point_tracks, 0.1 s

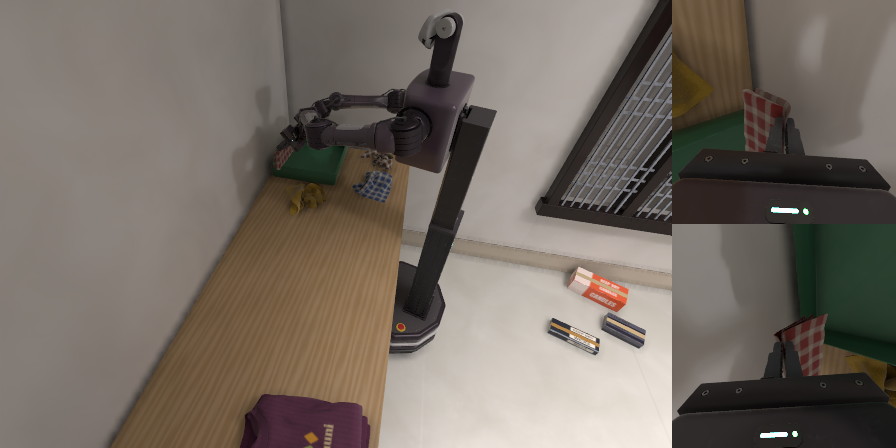R -222 -460 1743, -76 39 53, 62 68 39, 4. L -265 -363 1640, -72 31 62, -63 -68 -39, 4. Base. Camera 1145, 2 -71 -70
0: (308.0, 118.8, 1.679)
1: (289.4, 130.0, 1.738)
2: (292.6, 133.7, 1.747)
10: (295.5, 134.8, 1.565)
11: (277.4, 144.6, 1.635)
12: (280.9, 148.6, 1.645)
base: (0.000, 0.000, 0.000)

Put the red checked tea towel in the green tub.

0: (308.2, 118.7, 1.680)
1: (289.9, 130.2, 1.739)
2: (292.5, 133.3, 1.747)
10: (295.7, 134.6, 1.565)
11: (277.6, 144.5, 1.636)
12: (281.1, 148.4, 1.645)
base: (0.011, -0.047, -0.032)
